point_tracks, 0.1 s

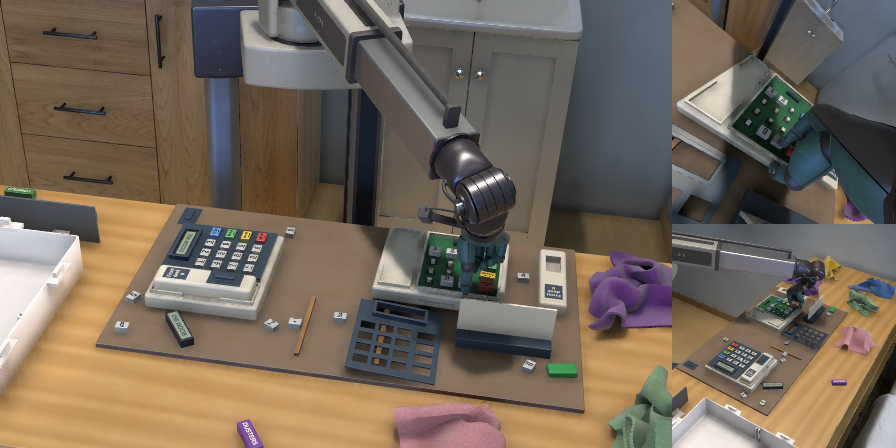R 217 92 1628, -7 90 43, 23 -40 89, 10, tips 15 27 122, 15 68 123, 6 36 87, -8 31 78, -19 32 70. Base. Camera 1025, 3 -84 -54
0: (475.6, 213.0, 1.577)
1: (465.5, 283.2, 1.615)
2: (467.5, 275.1, 1.642)
3: (0.015, 0.027, 0.122)
4: (0.015, 0.068, 0.123)
5: (0.006, 0.036, 0.087)
6: (-0.008, 0.031, 0.078)
7: (-0.019, 0.032, 0.070)
base: (0.000, 0.000, 0.000)

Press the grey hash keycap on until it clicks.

0: (475.0, 215.9, 1.581)
1: (464.9, 285.9, 1.619)
2: (466.9, 277.8, 1.645)
4: (0.016, 0.068, 0.123)
5: (0.007, 0.036, 0.087)
6: (-0.009, 0.031, 0.078)
7: (-0.018, 0.033, 0.070)
